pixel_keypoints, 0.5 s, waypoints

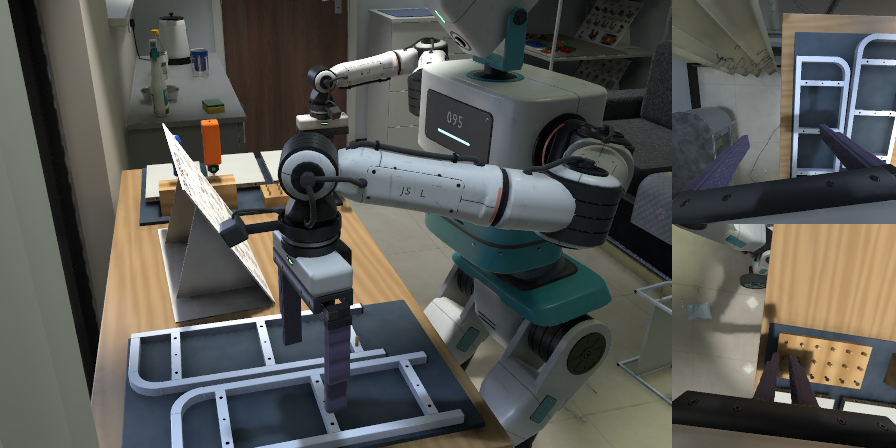R -35 -129 1687, 0 90 43, -97 11 -23, 18. L -29 173 772, 0 90 43, -41 -39 82, 128. Base. Camera 675, 0 -90 -43

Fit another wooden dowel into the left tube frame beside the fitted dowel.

R486369503493431503479433503 L474583500 B500500500
